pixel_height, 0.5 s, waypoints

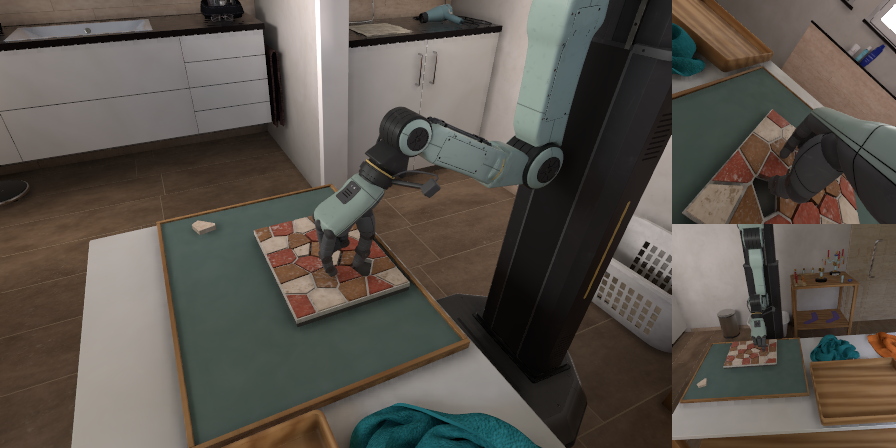R 12 501 591, -1 100 0, -89 -1 -45, 21, tips 20 28 149, 20 81 150, 8 54 77, -13 51 68. Base. Camera 554, 0 57 82, 100 1 0

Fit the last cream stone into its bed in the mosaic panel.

R343263053500500500504t500497500i499505500m500499509r500497508 B500500500
